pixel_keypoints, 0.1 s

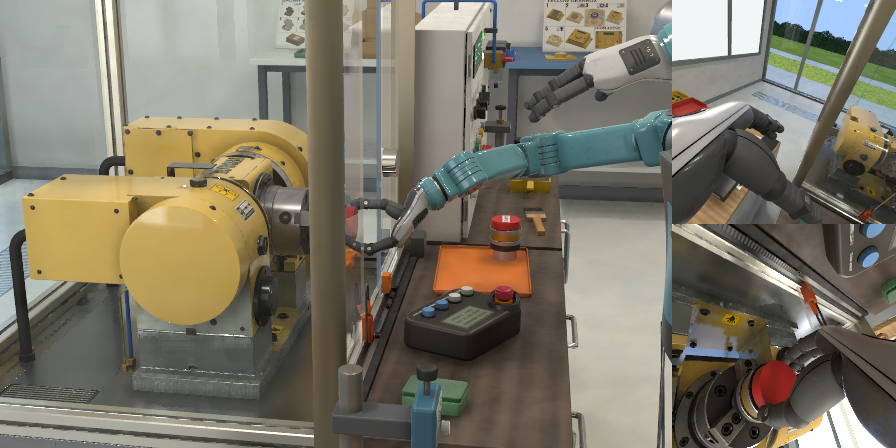R 37 -1 1897, -98 -5 18, -12 92 -38, 56, tips 15 12 124, 21 83 125, 4 84 126. L 298 -158 1302, -39 38 84, 85 -20 49, 96, tips 15 12 123, 21 -106 124, 4 -106 125. Base. Camera 750, -1 -96 -29

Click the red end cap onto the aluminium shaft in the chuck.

R582503500521468500516528499t500499500i500501500m500501500 L790242500 B500500500
